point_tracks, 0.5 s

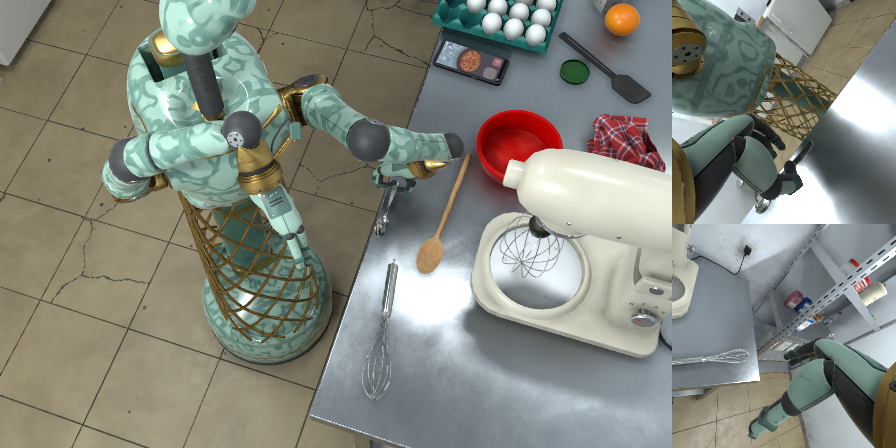R -70 20 1152, 3 44 90, 45 80 -41, 81, tips 13 -10 103, 18 89 104, 3 90 105. L 116 -68 1543, -4 62 79, 95 25 -16, 10, tips 15 -24 90, 15 -56 91, 5 -36 63. Camera 2273, -3 -44 -90
0: (282.7, 199.8, 1.044)
1: (276.5, 210.4, 1.172)
2: (303.9, 262.5, 1.131)
3: (0.013, -0.010, 0.103)
4: (0.018, 0.089, 0.104)
5: (0.003, 0.090, 0.105)
10: (396.6, 150.3, 1.449)
11: (397.6, 192.2, 1.541)
12: (383.8, 188.7, 1.546)
13: (0.015, -0.024, 0.090)
14: (0.015, -0.056, 0.091)
15: (0.005, -0.036, 0.063)

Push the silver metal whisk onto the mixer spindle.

0: (282.3, 199.5, 1.044)
1: (276.2, 210.2, 1.172)
2: (303.6, 262.3, 1.131)
10: (396.4, 154.7, 1.463)
11: (397.6, 196.0, 1.555)
12: (383.9, 192.5, 1.560)
14: (0.015, -0.056, 0.092)
15: (0.005, -0.037, 0.062)
